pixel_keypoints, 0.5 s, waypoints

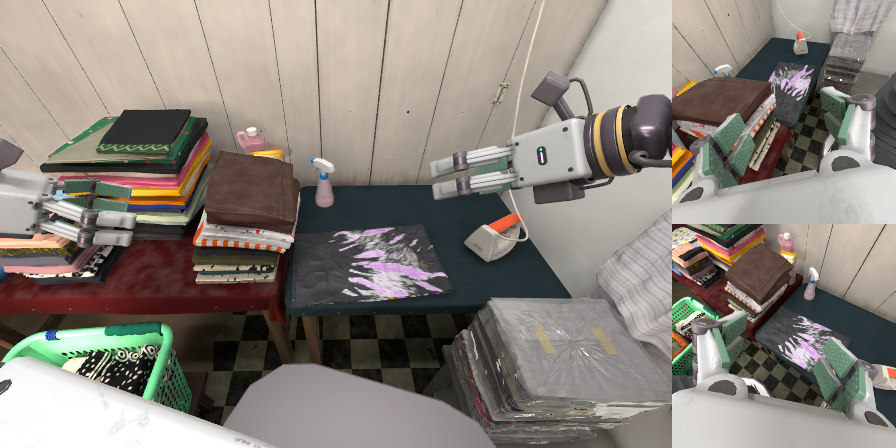R 185 -66 392, -49 7 87, 86 -12 49, 94. L -336 -17 428, 71 12 69, 57 47 -67, 94. Camera 1458, 0 -71 -70

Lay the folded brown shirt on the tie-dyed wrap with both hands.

R623412776538438706580457682 L174509564292519591276502560
